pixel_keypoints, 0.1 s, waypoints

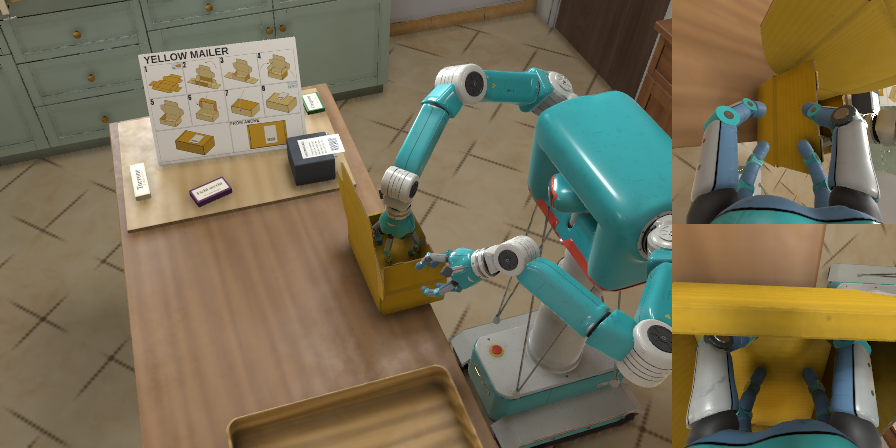R 146 56 1734, 1 68 73, 90 31 -30, 66, tips 0 -39 123, 40 0 123, 0 41 123, -40 0 123. L 203 111 1503, -69 24 69, -65 -63 -43, 55, tips 0 34 123, 34 0 123, 0 -35 123, -32 0 123. Base. Camera 1329, -2 -68 -73

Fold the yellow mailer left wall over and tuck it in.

R560486505544528504571543506t500499500i499500501m500493500r501500500 L638561500583562501601591499t500499499i499500500m500500500r497500500 B500500500
